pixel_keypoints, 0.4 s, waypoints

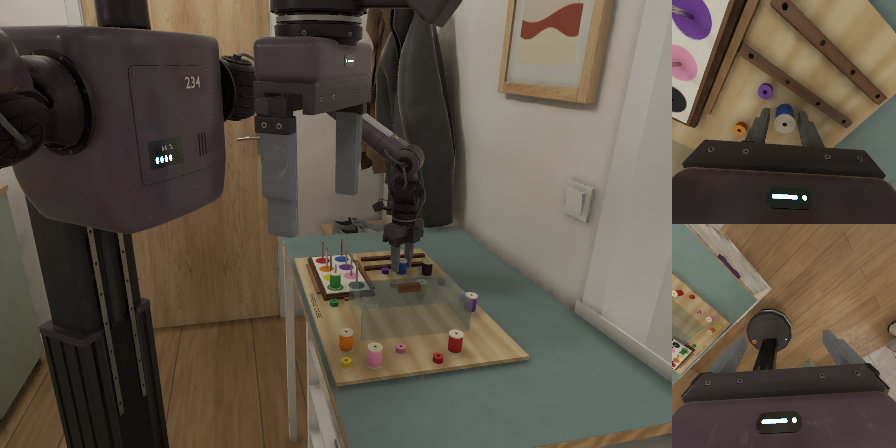R -14 -22 383, -1 94 34, -40 31 -87, 110. L 175 109 1248, -1 94 34, 75 -22 63, 40. Base. Camera 559, 1 -94 -34

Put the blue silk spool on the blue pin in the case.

R481226499512433500443494500 L567499501571557501557566501 B500500500
